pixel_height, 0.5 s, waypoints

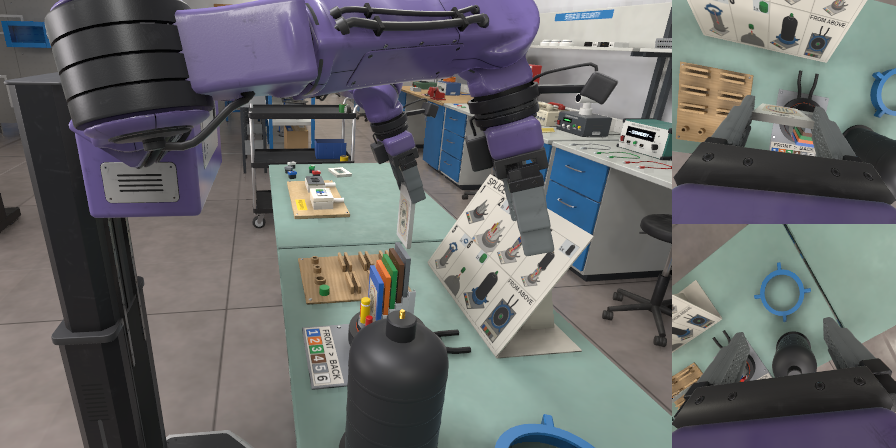R 223 188 476, 33 94 -8, -22 0 -97, 94. L 156 273 869, 37 92 7, 17 0 -99, 71. Base. Camera 583, 1 38 93, 100 -2 0

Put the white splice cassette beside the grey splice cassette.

R528223395501500499500 L414216286499500499490 B500500500
